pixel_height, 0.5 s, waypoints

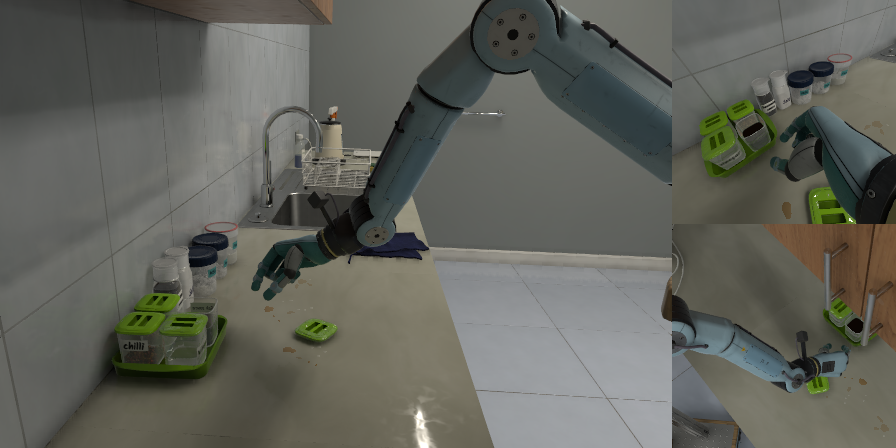R -124 389 821, -56 70 -43, -61 0 80, 15, tips 15 26 124, 15 68 125, 6 44 75, -10 40 66, -22 39 59. Camera 489, 1 30 95, 100 -2 0

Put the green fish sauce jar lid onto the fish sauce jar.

R321306056500543500531t500478500i500522500m500500500r500500500l500500500
